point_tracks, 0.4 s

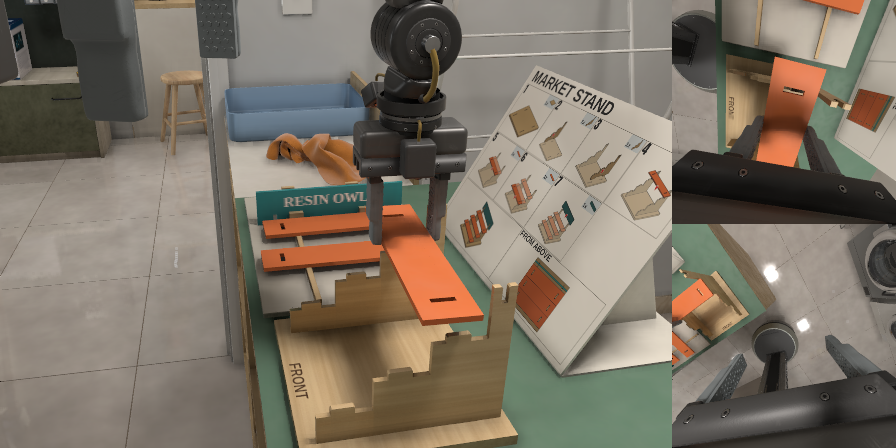R -70 -74 283, 0 91 42, -15 42 -90, 110. L 76 6 717, 0 91 43, 99 -7 14, 55. Camera 473, 0 -91 -42
0: (139.8, -285.6, 0.233)
1: (220.8, 31.1, 0.342)
2: (105.9, 88.4, 0.225)
10: (409.1, 123.7, 0.666)
11: (436.3, 226.5, 0.722)
12: (370.6, 231.0, 0.712)

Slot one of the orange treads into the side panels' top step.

0: (140.1, -285.5, 0.233)
1: (221.2, 31.0, 0.342)
2: (105.9, 88.4, 0.225)
10: (416.9, 140.9, 0.671)
11: (438.7, 241.9, 0.727)
12: (383.0, 246.8, 0.716)
